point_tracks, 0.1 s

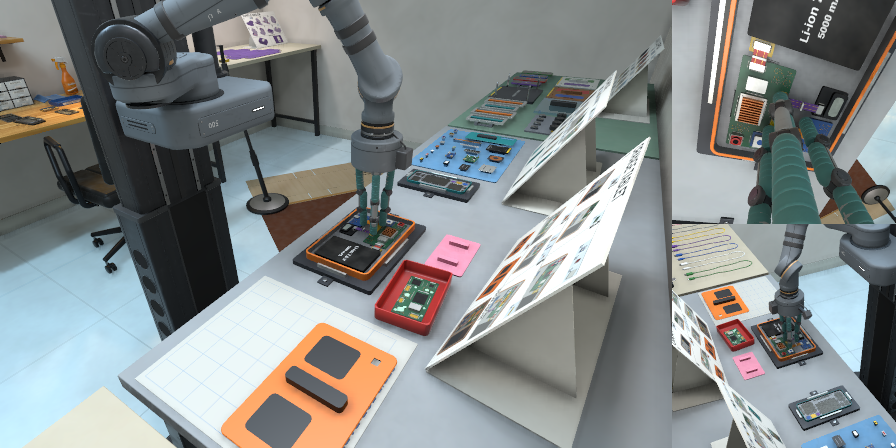R 82 -3 869, 1 85 52, -89 24 -38, 33. Base. Camera 488, -2 -85 -52
0: (374.5, 170.9, 0.806)
1: (382.6, 218.6, 0.879)
2: (361.9, 224.4, 0.859)
base: (0.000, 0.000, 0.000)

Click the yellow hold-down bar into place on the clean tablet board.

0: (374.7, 166.7, 0.801)
1: (382.7, 215.0, 0.874)
2: (361.9, 220.7, 0.854)
